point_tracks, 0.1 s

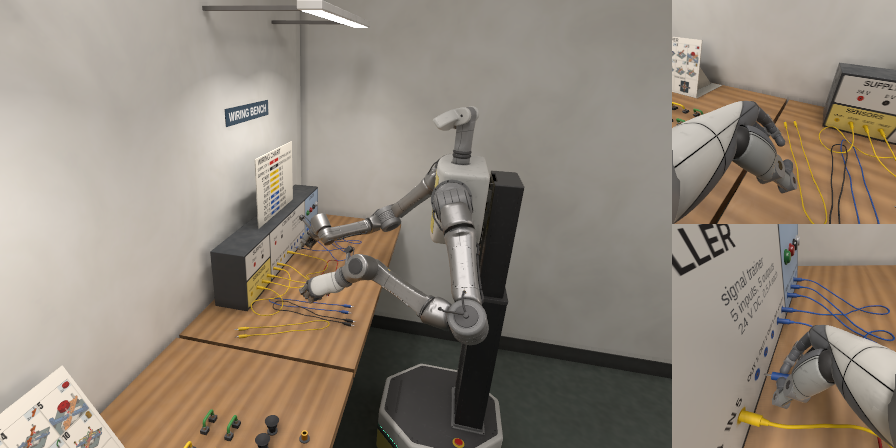R -176 119 2056, -62 73 29, 29 -14 95, 0, tips 18 40 122, 20 61 124, 7 49 68, -11 47 61. L -73 237 1420, -22 53 82, 94 -11 33, 13, tips 16 -31 122, 18 -71 123, 6 -47 80, -11 -43 71. Base. Camera 932, 2 -93 -37
0: (313.8, 229.6, 2.021)
1: (298.2, 247.8, 2.047)
2: (299.7, 247.0, 2.066)
3: (0.018, 0.040, 0.122)
4: (0.020, 0.061, 0.124)
5: (0.007, 0.049, 0.068)
6: (-0.011, 0.047, 0.061)
10: (320.4, 278.4, 1.321)
11: (318.0, 292.4, 1.425)
12: (308.8, 294.0, 1.414)
13: (0.016, -0.031, 0.122)
14: (0.018, -0.071, 0.123)
15: (0.006, -0.047, 0.080)
16: (-0.011, -0.043, 0.071)
base: (0.000, 0.000, 0.000)

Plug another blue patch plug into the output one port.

0: (313.2, 230.0, 2.020)
1: (297.6, 248.2, 2.046)
2: (299.1, 247.4, 2.065)
3: (0.019, 0.050, 0.118)
4: (0.021, 0.051, 0.118)
5: (0.007, 0.048, 0.068)
6: (-0.011, 0.046, 0.060)
10: (320.3, 278.5, 1.321)
11: (317.8, 292.6, 1.425)
12: (308.8, 294.1, 1.414)
13: (0.016, -0.030, 0.122)
14: (0.018, -0.070, 0.123)
15: (0.006, -0.048, 0.080)
